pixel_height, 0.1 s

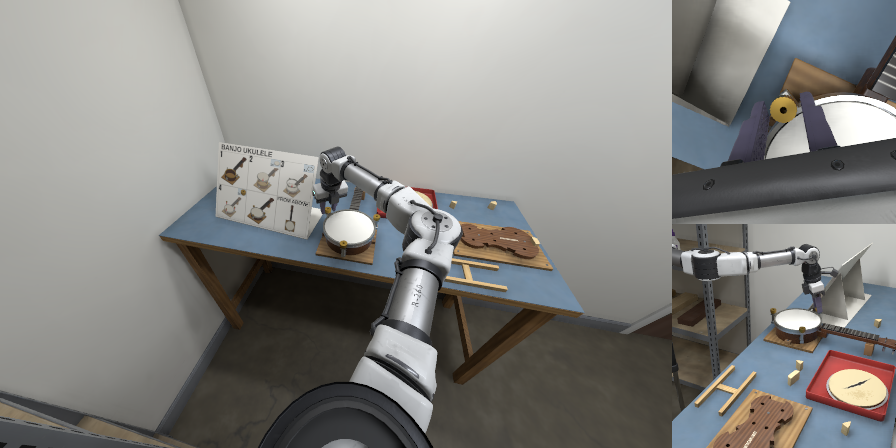R -29 508 663, -10 97 23, 92 0 40, 32. Base. Camera 603, 0 66 75, 100 0 0

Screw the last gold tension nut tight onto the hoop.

R327208096500440501500 B500500500
